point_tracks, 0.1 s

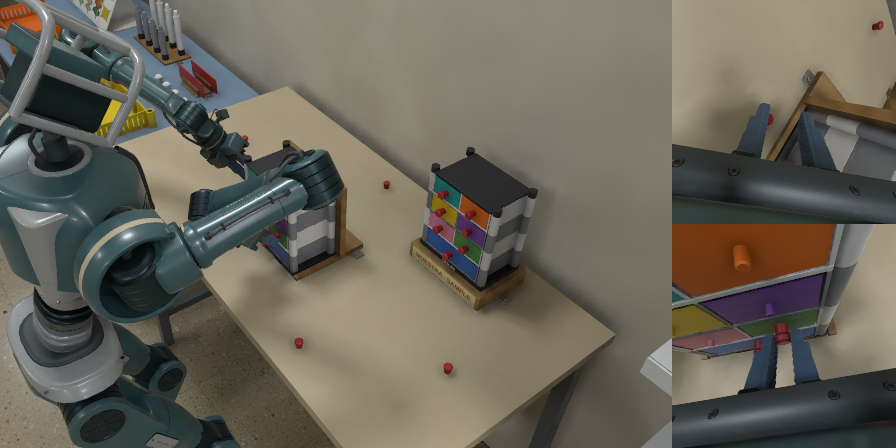R -146 31 1475, 53 29 80, 60 53 -60, 17. L -211 -124 1646, 56 56 60, 76 -7 -64, 31. Base. Camera 1088, 2 -75 -66
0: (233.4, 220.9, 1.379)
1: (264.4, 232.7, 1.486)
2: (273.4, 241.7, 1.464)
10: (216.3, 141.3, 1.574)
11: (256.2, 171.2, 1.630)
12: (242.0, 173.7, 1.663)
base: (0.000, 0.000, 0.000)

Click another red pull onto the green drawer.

0: (235.9, 220.3, 1.383)
1: (269.2, 233.4, 1.484)
2: (274.1, 238.4, 1.472)
10: (216.9, 141.4, 1.575)
11: (256.7, 171.3, 1.631)
12: (242.5, 173.8, 1.664)
